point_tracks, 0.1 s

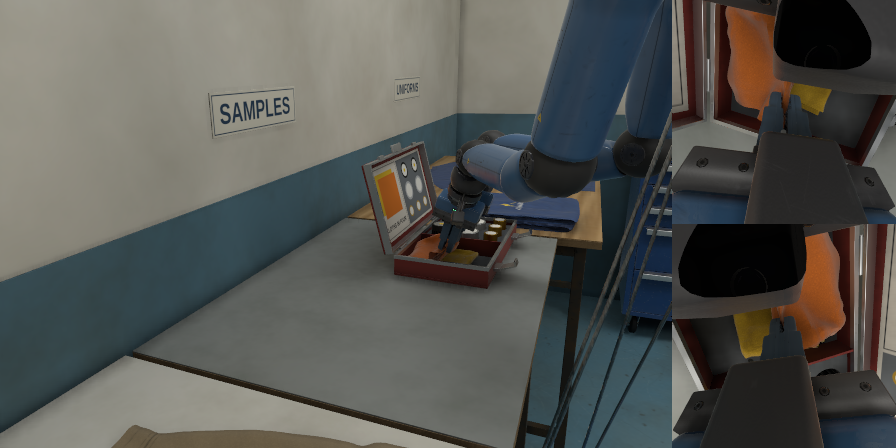R 281 28 1246, -35 92 18, -86 -39 32, 3. L 250 46 1186, -13 79 60, 86 39 -32, 8. Base. Camera 457, -3 -96 -28
0: (473.6, 187.5, 1.225)
1: (458.2, 236.6, 1.242)
2: (449.2, 232.8, 1.250)
10: (460.7, 199.7, 1.115)
11: (451.7, 245.7, 1.182)
12: (440.1, 240.7, 1.191)
base: (0.000, 0.000, 0.000)

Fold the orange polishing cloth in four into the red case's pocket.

0: (480.3, 192.3, 1.221)
1: (462.6, 240.7, 1.242)
2: (454.5, 236.9, 1.248)
10: (468.2, 206.7, 1.109)
11: (456.8, 251.9, 1.177)
12: (445.6, 246.6, 1.185)
